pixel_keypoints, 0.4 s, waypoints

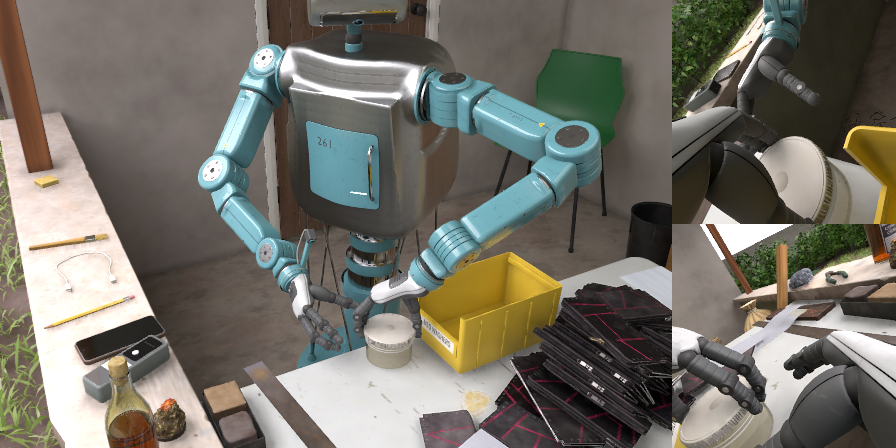R 20 190 1275, 89 45 -11, -34 46 -82, 96, tips 15 -12 123, 21 106 124, 4 106 125. L 102 199 1251, 1 89 46, 99 5 -11, 88, tips 16 4 125, 21 -98 125, 4 -99 125. Camera 816, -1 -89 -46

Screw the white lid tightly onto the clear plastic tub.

R459633504525637497507690495t500500500i500500500 L554579503568678481536642525t499479502i500515502m500504500
